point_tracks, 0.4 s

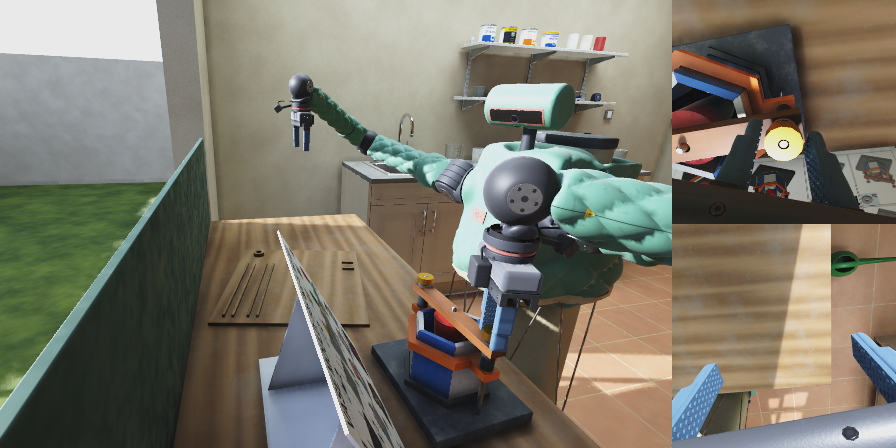R -131 -294 1381, -3 95 32, -38 -31 87, 110. L 227 156 530, -3 95 32, -7 32 -95, 37. Camera 1344, 3 -95 -32
0: (300.2, 111.4, 1.342)
1: (305.7, 147.0, 1.324)
2: (295.3, 142.7, 1.437)
10: (507.0, 254.7, 0.492)
11: (499.1, 343.6, 0.503)
12: (486.0, 320.0, 0.557)

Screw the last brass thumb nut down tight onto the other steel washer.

0: (300.3, 111.5, 1.342)
1: (305.7, 147.0, 1.324)
2: (295.3, 142.7, 1.438)
10: (507.5, 254.3, 0.491)
11: (511.4, 341.1, 0.508)
12: (475.6, 321.2, 0.552)
